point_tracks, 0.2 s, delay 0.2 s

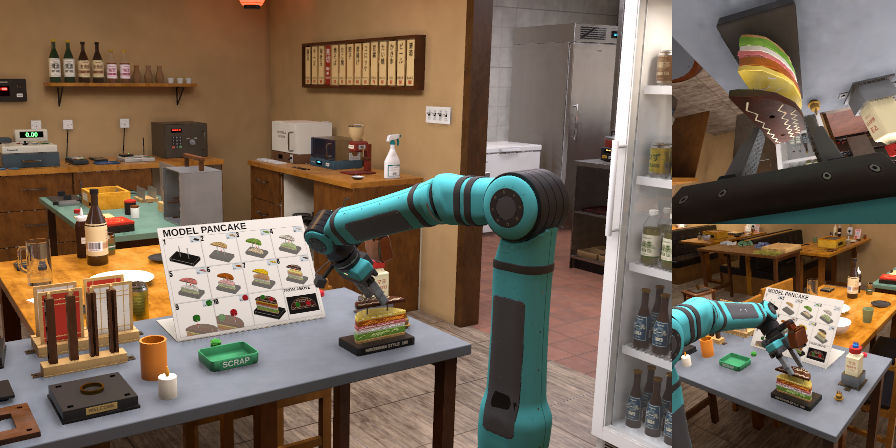R 97 178 1817, 54 71 45, -51 -15 85, 55. Base. Camera 645, 1 -98 -19
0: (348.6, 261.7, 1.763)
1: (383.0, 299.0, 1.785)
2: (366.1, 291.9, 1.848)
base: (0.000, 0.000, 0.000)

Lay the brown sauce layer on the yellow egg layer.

0: (349.0, 264.5, 1.768)
1: (382.1, 301.1, 1.794)
2: (367.5, 294.9, 1.849)
